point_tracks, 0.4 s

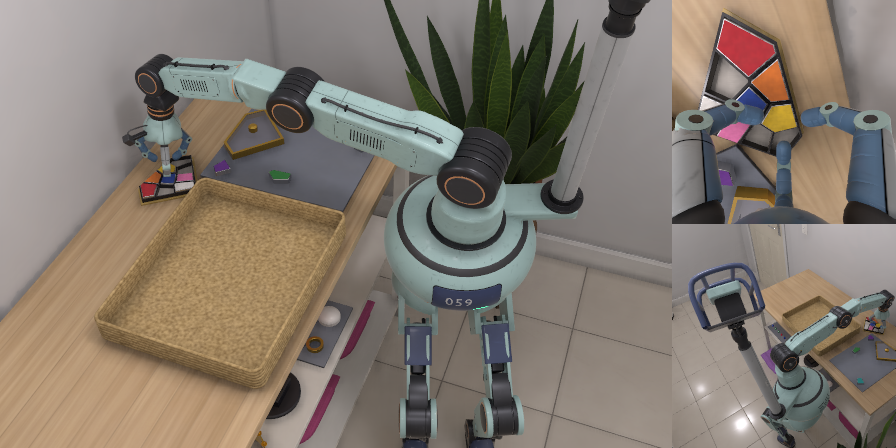R -409 -145 1882, -8 71 70, -22 -70 68, 44, tips 0 -33 133, 25 15 132, -25 14 132. Base. Camera 1241, -4 -71 -71
0: (161.1, 122.7, 1.798)
1: (165.7, 171.4, 1.860)
2: (163.8, 154.3, 1.904)
3: (0.000, -0.033, 0.133)
4: (0.025, 0.015, 0.132)
5: (-0.025, 0.014, 0.132)
base: (0.000, 0.000, 0.000)

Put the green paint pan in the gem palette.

0: (174.8, 112.5, 1.762)
1: (174.5, 160.5, 1.831)
2: (171.6, 141.4, 1.870)
3: (0.000, -0.030, 0.133)
4: (0.026, 0.015, 0.132)
5: (-0.026, 0.015, 0.132)
